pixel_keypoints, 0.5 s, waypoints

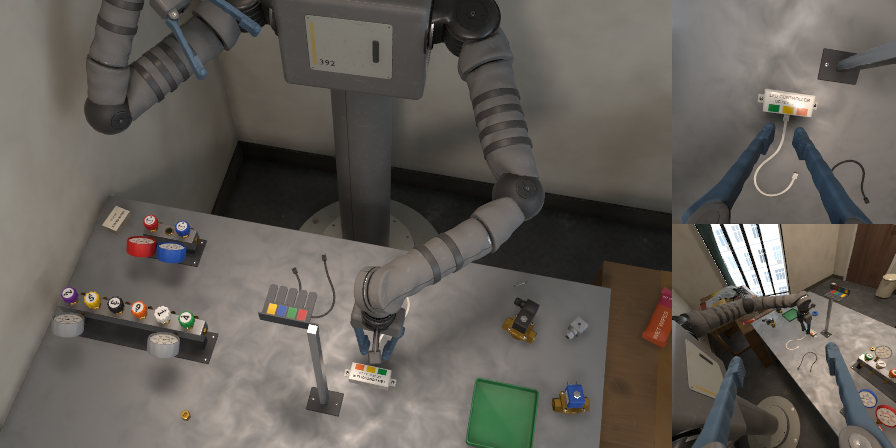R -202 -325 1506, 66 74 12, -68 66 -32, 124. L 83 257 1665, 1 55 83, -96 -21 16, 28. Camera 1617, -5 -52 -85

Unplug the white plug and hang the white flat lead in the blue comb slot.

R349167500419208500364275500 L536665519525695520548703520
